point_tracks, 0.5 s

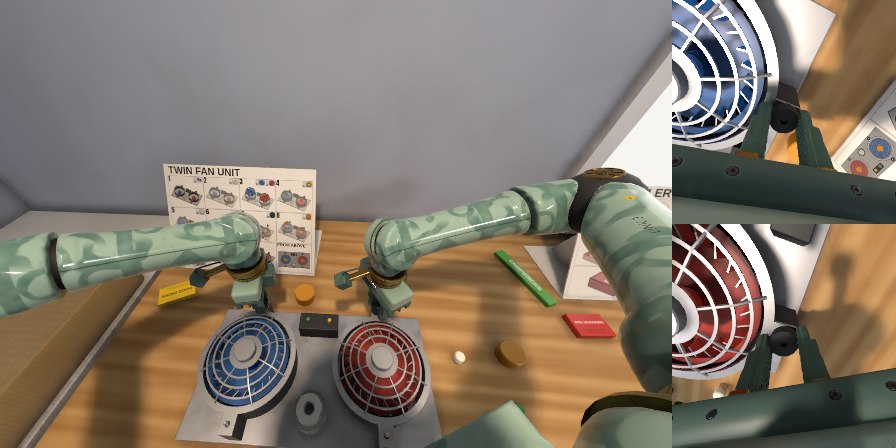R 93 184 530, 0 74 67, -46 -60 66, 27. L -168 175 540, 0 74 67, -12 -67 73, 27. Base. Camera 1384, 0 -74 -67
0: (384.4, 274.0, 0.449)
1: (383.2, 315.4, 0.514)
2: (371.1, 297.9, 0.545)
10: (247.4, 268.1, 0.459)
11: (261.5, 291.5, 0.557)
12: (259.4, 310.3, 0.523)
base: (0.000, 0.000, 0.000)

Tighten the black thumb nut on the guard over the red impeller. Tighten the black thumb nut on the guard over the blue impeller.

0: (384.0, 274.6, 0.447)
1: (375.4, 310.7, 0.522)
2: (377.7, 302.7, 0.536)
10: (247.8, 268.1, 0.458)
11: (264.4, 297.6, 0.545)
12: (257.1, 303.8, 0.534)
